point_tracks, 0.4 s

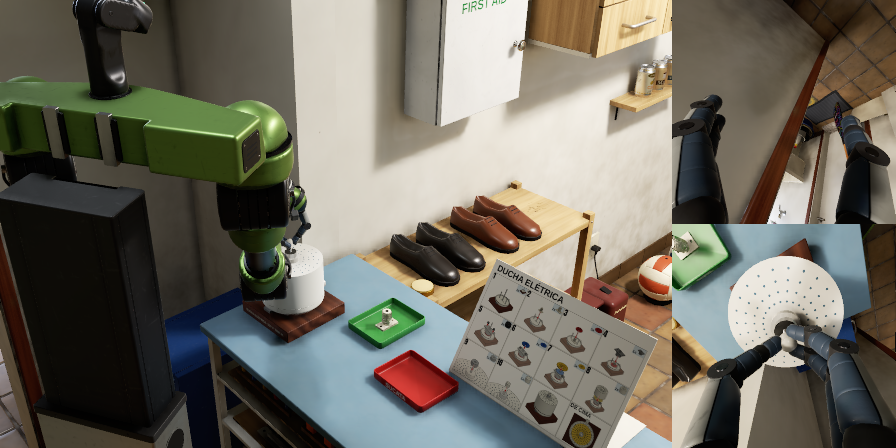R -117 43 2047, 2 87 49, -95 17 -27, 3, tips 0 -9 143, 12 11 146, -12 11 146. L -836 -44 2183, -20 56 81, -37 72 -59, 126, tips 0 75 145, 12 -74 147, -12 -74 147. Base. Camera 2129, -2 -87 -49
0: (287.9, 198.8, 1.988)
1: (294.3, 238.7, 2.050)
2: (285.7, 240.3, 2.044)
3: (0.000, -0.009, 0.143)
4: (0.012, 0.011, 0.146)
5: (-0.012, 0.011, 0.146)
10: (29.4, 181.5, 2.087)
11: (18.6, 226.3, 2.140)
12: (49.8, 189.1, 2.226)
13: (0.000, 0.075, 0.145)
14: (0.012, -0.074, 0.147)
15: (-0.012, -0.074, 0.147)
base: (0.000, 0.000, 0.000)

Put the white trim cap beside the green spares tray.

0: (296.4, 194.8, 1.949)
1: (302.0, 235.7, 2.011)
2: (294.5, 237.1, 2.005)
3: (0.000, 0.002, 0.139)
4: (0.012, -0.004, 0.139)
5: (-0.012, -0.004, 0.139)
10: (29.4, 181.5, 2.087)
11: (18.6, 226.4, 2.141)
12: (49.8, 189.1, 2.226)
